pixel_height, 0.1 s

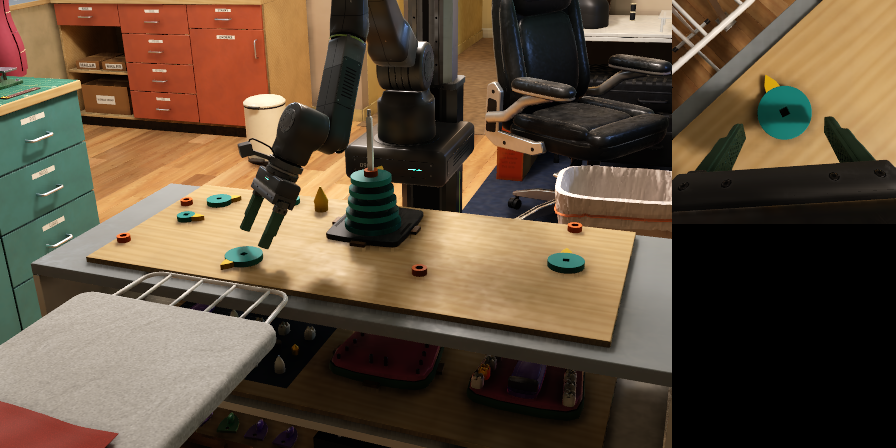R -184 601 1423, -45 87 -22, -44 0 90, 89. Base. Camera 662, -2 38 92, 100 5 0

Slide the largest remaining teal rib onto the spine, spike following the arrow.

R253235057 B500500500
